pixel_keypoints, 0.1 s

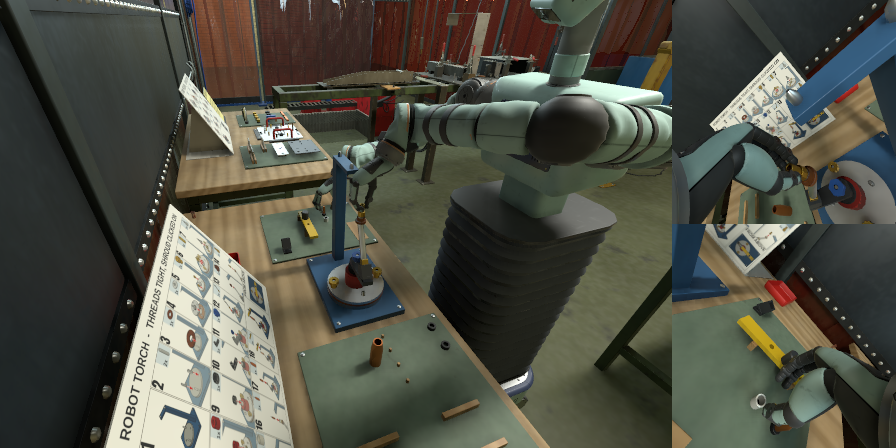R -35 -58 1124, -1 84 55, -94 18 -29, 29, tips 13 18 104, 20 60 105, 6 60 105. L 60 -43 709, -2 83 56, 85 -28 44, 5, tips 13 -28 105, 20 -47 105, 6 -45 105. Base. Camera 624, 1 -84 -55

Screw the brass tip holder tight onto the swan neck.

R489429499497473501482476498t500500500 L529397498529472492522472505t501483494i498509497m499504497 B500500500
